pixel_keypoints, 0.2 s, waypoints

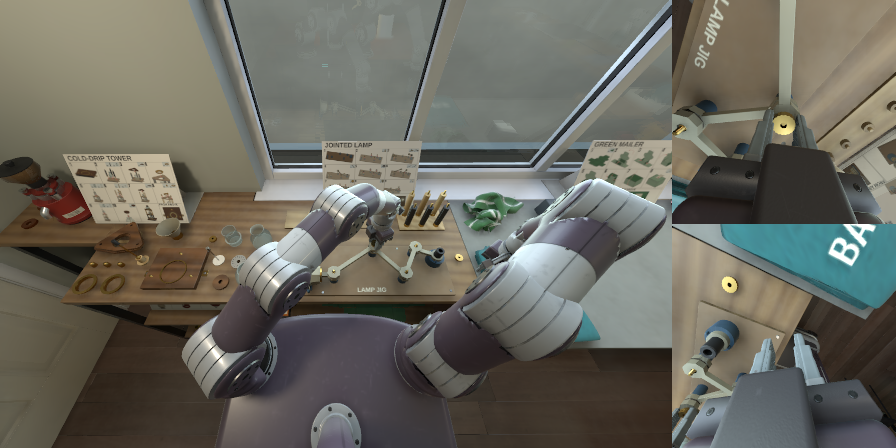R 481 155 716, 0 59 81, 57 67 -49, 28. L 148 71 843, -1 58 81, -44 -73 52, 29. Base. Head 0 54. Camera 825, 0 -58 -81

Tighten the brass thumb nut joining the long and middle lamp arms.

R672544500 L544500504538524495540531512
